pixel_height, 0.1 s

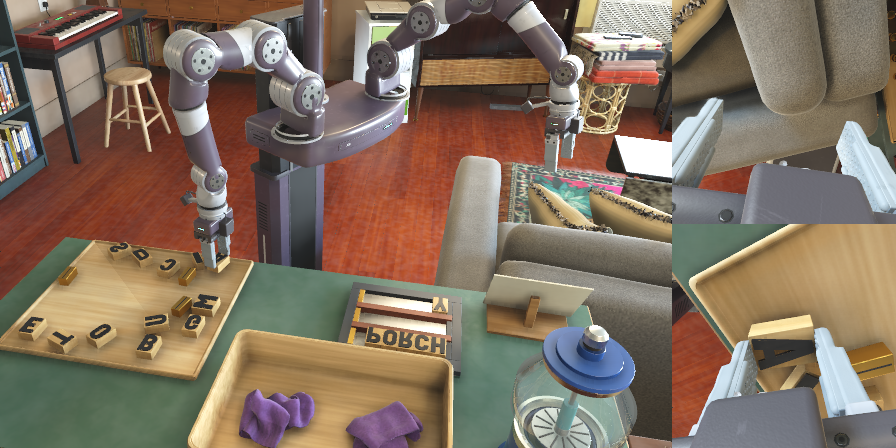R -267 844 1162, 0 100 0, -42 0 -91, 49. L 584 637 1326, 12 99 -10, -64 0 -77, 94. Base. Camera 895, 2 54 84, 100 -3 0

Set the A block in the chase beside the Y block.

R219249076501499499491 L558159258 B500500500
